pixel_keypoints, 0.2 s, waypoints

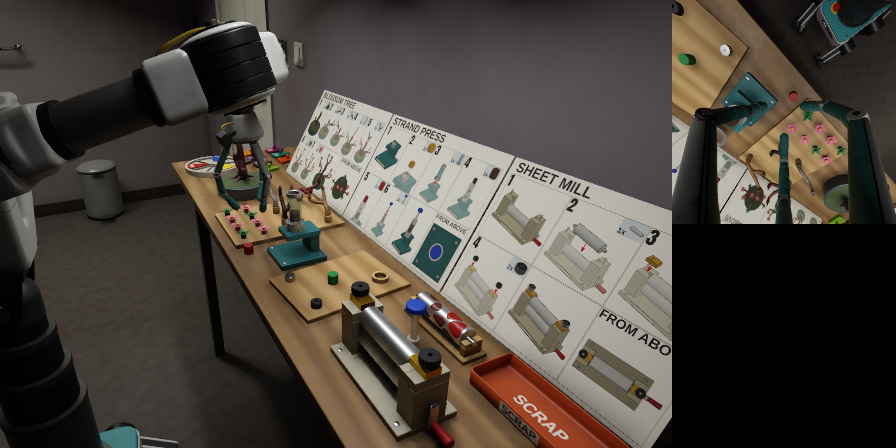R -184 -47 1069, 5 90 44, -67 -29 68, 58, tips 0 -35 199, 31 17 199, -30 18 199. Base. Camera 533, 0 -91 -42

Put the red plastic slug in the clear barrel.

R406428527420509526403495521t500500500i500501500m500500500 B500500500
